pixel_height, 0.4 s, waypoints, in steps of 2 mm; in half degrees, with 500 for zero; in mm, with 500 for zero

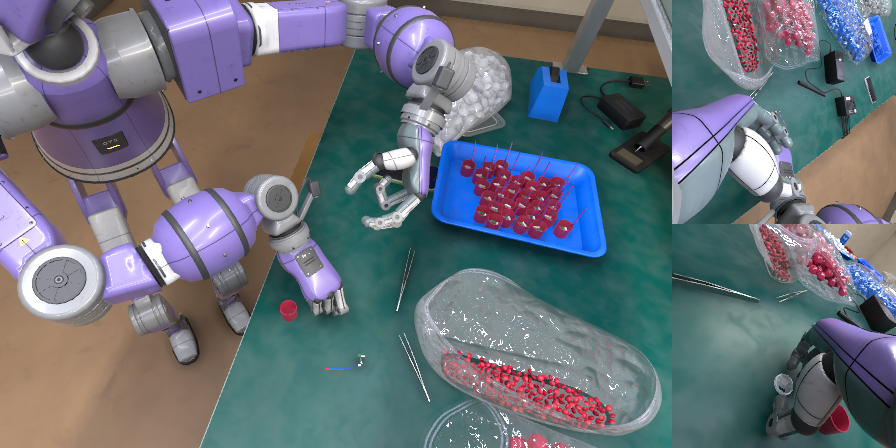R -20 702 366, 0 100 0, 63 0 -78, 21, tips 16 22 107, 17 72 108, 6 43 75, -10 40 66. L 41 483 404, -86 29 -41, -49 -68 54, 38, tips 15 -20 124, 24 -73 126, 6 -73 125, -10 -40 66. Camera 1453, 1 80 61, 100 -1 0

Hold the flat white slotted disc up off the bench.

R321303371500500500499t500500500i500499500m500500500r500500500 L361203485500500500501t500500500i500500500m500500500r500500500
